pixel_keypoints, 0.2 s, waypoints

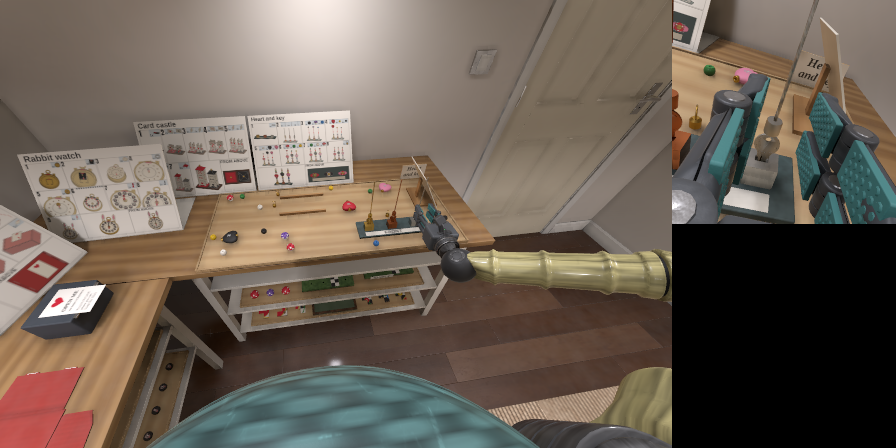R 293 -36 808, -10 -62 78, 99 -8 7, 32. Base. Head -7 45. Camera 652, 0 -71 -71

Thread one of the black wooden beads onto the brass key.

R609514462589481478605482472
